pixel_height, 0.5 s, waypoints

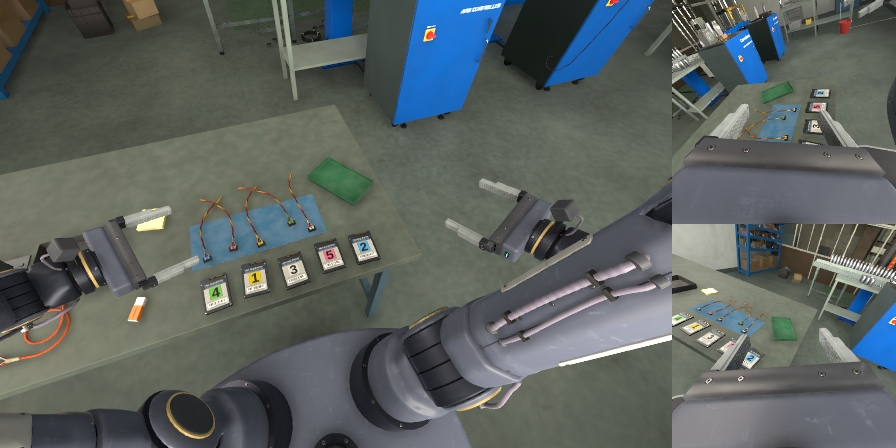R 262 446 344, -64 24 73, 67 -28 68, 100. L -295 454 276, 70 30 64, 54 36 -76, 100. Camera 744, 0 83 56, 100 0 0

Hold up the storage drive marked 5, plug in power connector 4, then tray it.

R434214258506481441481 L199229263499523517433
